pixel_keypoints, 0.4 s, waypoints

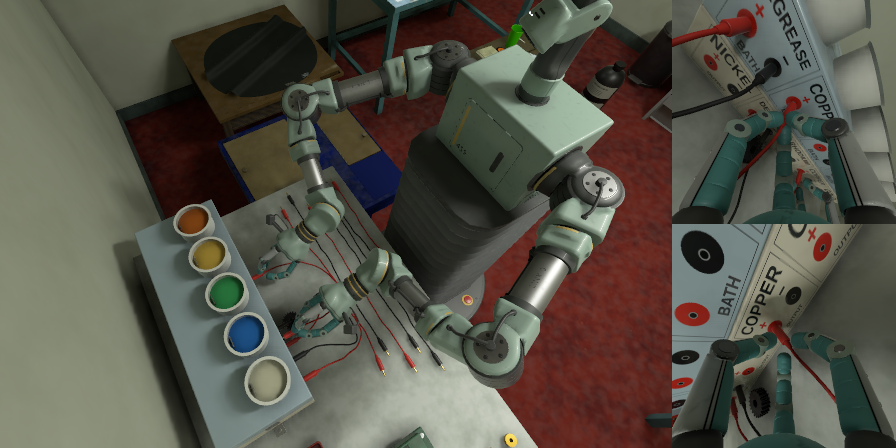R -192 126 998, -71 64 29, 48 13 87, 20, tips 0 -18 146, 15 9 146, -15 9 146. L -84 240 846, -79 60 14, -34 -25 -91, 4, tips 0 11 146, 8 -5 147, -9 -5 147. Base. Camera 1788, 2 -48 -88

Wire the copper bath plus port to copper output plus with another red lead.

R459526500423567496435567504t500501500i500500500m500500500 L498616493454660497458660489t500491496i488507492m511507492 B500500500
